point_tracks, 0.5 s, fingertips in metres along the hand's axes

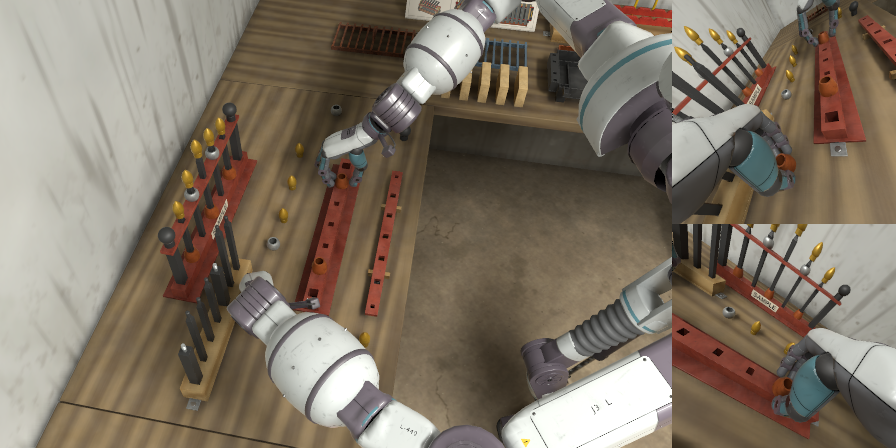R 15 -111 1533, 1 64 77, -98 -14 13, 34, tips 21 31 153, 33 85 155, 9 85 155. L -150 197 1328, 0 64 77, 32 73 -61, 27, tips 21 -33 154, 34 -81 155, 9 -81 155. Camera 1172, 0 -63 -77
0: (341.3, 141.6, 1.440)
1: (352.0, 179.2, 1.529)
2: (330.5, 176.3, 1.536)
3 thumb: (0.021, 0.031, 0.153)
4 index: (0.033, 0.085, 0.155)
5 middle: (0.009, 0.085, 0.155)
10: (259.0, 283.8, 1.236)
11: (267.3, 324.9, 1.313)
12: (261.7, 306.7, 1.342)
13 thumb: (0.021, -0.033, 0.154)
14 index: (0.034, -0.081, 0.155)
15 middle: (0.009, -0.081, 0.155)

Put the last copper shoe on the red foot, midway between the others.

0: (341.1, 141.6, 1.440)
1: (351.9, 179.2, 1.529)
2: (330.3, 176.3, 1.536)
5 middle: (0.009, 0.086, 0.155)
10: (259.0, 284.3, 1.236)
11: (266.2, 321.7, 1.320)
12: (262.8, 310.4, 1.338)
13 thumb: (0.023, -0.054, 0.148)
14 index: (0.033, -0.072, 0.153)
15 middle: (0.008, -0.070, 0.151)
